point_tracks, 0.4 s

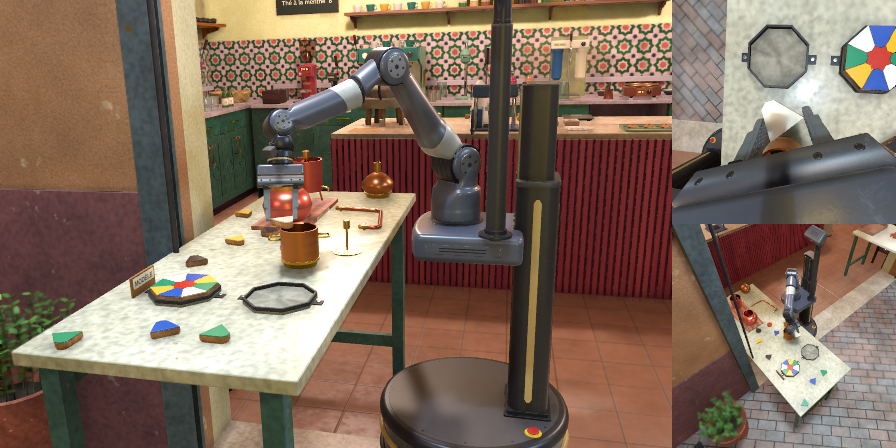R -131 -20 1524, 4 99 -13, -100 3 -8, 53. Base. Camera 1337, -3 -96 -26
0: (279.4, 165.5, 1.539)
1: (295.8, 214.1, 1.527)
2: (265.4, 214.9, 1.521)
base: (0.000, 0.000, 0.000)

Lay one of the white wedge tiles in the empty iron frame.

0: (266.3, 196.8, 1.479)
1: (284.2, 247.2, 1.469)
2: (254.2, 248.9, 1.460)
